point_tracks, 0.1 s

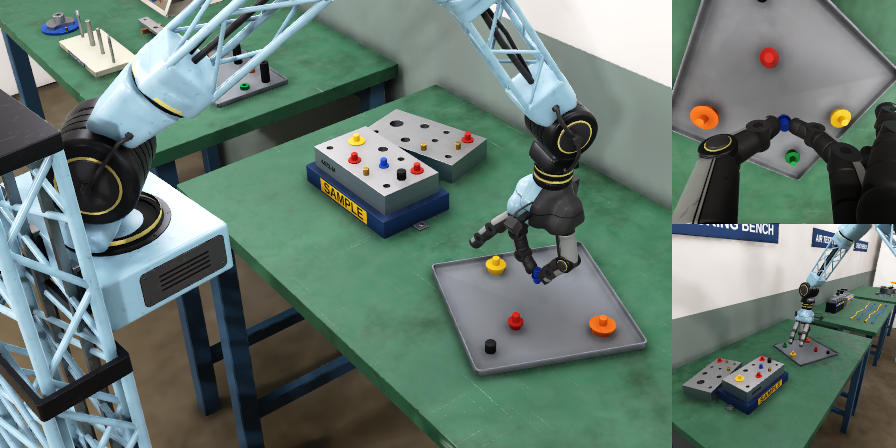R 334 70 1547, 2 79 62, -65 -46 61, 7, tips 0 -16 176, 30 112 167, 0 15 178, -30 112 167. Camera 1040, -6 -82 -57
0: (546.8, 207.5, 1.473)
1: (544.6, 269.7, 1.539)
2: (531.6, 261.6, 1.556)
3: (0.000, -0.016, 0.176)
4: (0.030, 0.112, 0.167)
5: (0.000, 0.015, 0.178)
6: (-0.030, 0.112, 0.167)

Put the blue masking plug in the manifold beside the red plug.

0: (533.8, 180.6, 1.502)
1: (530.3, 241.8, 1.570)
2: (521.2, 236.1, 1.583)
3: (0.000, -0.007, 0.173)
4: (0.030, 0.104, 0.172)
5: (0.000, 0.002, 0.173)
6: (-0.030, 0.104, 0.172)
